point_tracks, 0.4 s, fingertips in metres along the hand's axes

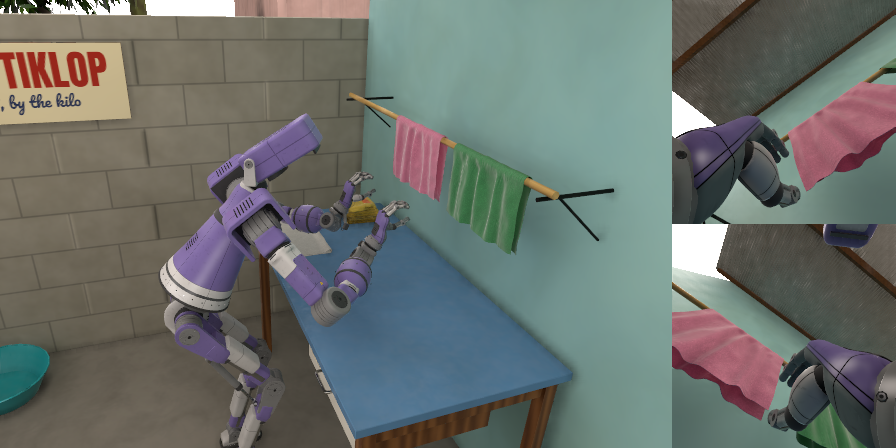R 238 -41 1730, 92 -35 20, -22 -85 -48, 43, tips 15 18 125, 21 76 126, 4 76 126, -13 77 122. L 139 -157 1976, 92 -35 20, 22 85 48, 44, tips 15 -17 125, 21 -76 125, 4 -76 126, -13 -77 122. Base. Camera 1804, 3 -91 -42
0: (372.3, 223.1, 1.706)
1: (405.0, 218.9, 1.745)
2: (402.2, 203.2, 1.715)
3 thumb: (0.015, 0.018, 0.125)
4 index: (0.021, 0.076, 0.126)
5 middle: (0.004, 0.076, 0.126)
6 ring: (-0.013, 0.077, 0.122)
10: (342.4, 193.4, 1.952)
11: (371.5, 190.4, 1.992)
12: (368.6, 176.1, 1.961)
13 thumb: (0.015, -0.017, 0.125)
14 index: (0.021, -0.076, 0.125)
15 middle: (0.004, -0.076, 0.126)
16 ring: (-0.013, -0.077, 0.122)
base: (0.000, 0.000, 0.000)

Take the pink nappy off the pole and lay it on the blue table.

0: (375.5, 224.1, 1.711)
1: (408.0, 217.8, 1.747)
2: (404.4, 202.9, 1.716)
3 thumb: (0.015, 0.019, 0.125)
4 index: (0.021, 0.076, 0.125)
5 middle: (0.004, 0.076, 0.125)
6 ring: (-0.013, 0.076, 0.122)
10: (346.0, 194.6, 1.958)
11: (375.0, 189.7, 1.995)
12: (371.4, 176.2, 1.964)
13 thumb: (0.015, -0.018, 0.125)
14 index: (0.021, -0.075, 0.125)
15 middle: (0.004, -0.075, 0.126)
16 ring: (-0.013, -0.076, 0.122)
